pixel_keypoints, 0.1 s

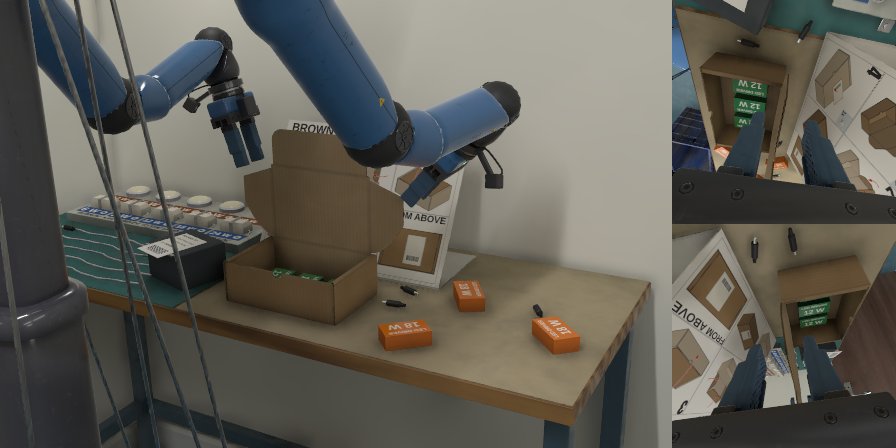R 142 -54 1535, -53 63 57, -51 30 -81, 40. L -171 -130 1706, 30 94 16, 51 -30 81, 40. Base. Camera 670, -3 -94 -33

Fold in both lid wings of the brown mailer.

R620385500586447500572460500 L394312500 B500500500
